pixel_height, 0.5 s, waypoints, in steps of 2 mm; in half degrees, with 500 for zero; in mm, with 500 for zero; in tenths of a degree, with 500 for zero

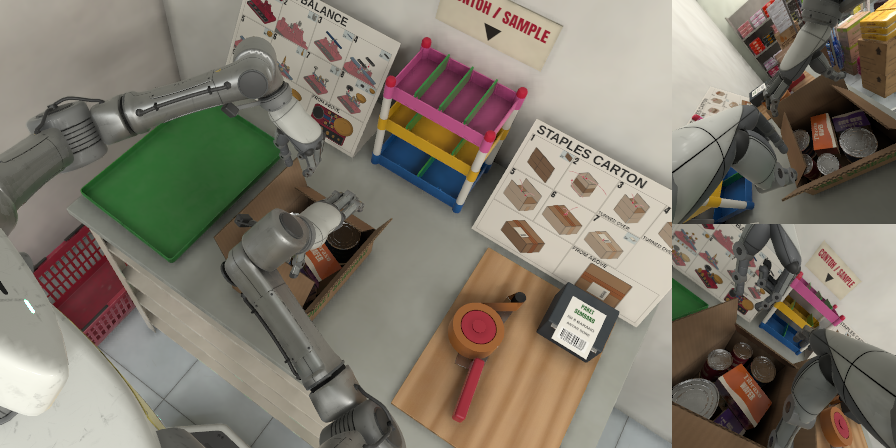R 33 1006 554, 11 99 5, 61 -11 79, 104, tips 6 -39 115, 25 142 112, 7 142 112, -11 143 108. L -16 971 701, -2 100 -2, -84 0 54, 14, tips 15 -29 135, 16 -72 135, 7 -47 80, -11 -43 71. Base. Camera 2024, 6 86 51, 100 -6 0

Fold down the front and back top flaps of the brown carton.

R318253473507495504500t500499499i500499501m500500500r500500500 L249188526503510498503t499503500i500498500m500500500r500499500 B500500500
